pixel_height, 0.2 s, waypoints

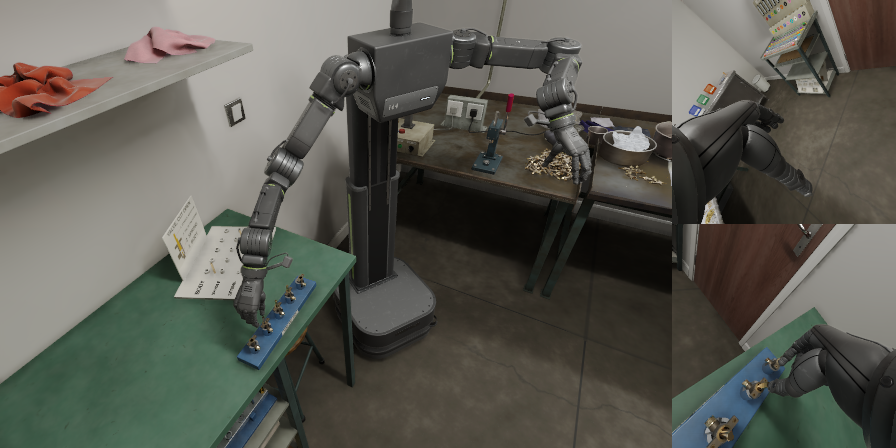R -245 773 572, 0 100 1, -25 0 -97, 14, tips 11 19 106, 13 55 106, 5 36 63, -9 34 56, -18 33 50. L 577 564 861, 0 100 0, -44 0 90, 81, tips 13 10 103, 18 -89 104, 3 -90 105, -11 -90 102, -24 -88 86. Base. Camera 880, -4 64 77, 100 6 0

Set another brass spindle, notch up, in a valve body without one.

R258317109500500500495t502505499i500500500m500500500r500500500l500500500 L560171316500500500500 B500500500
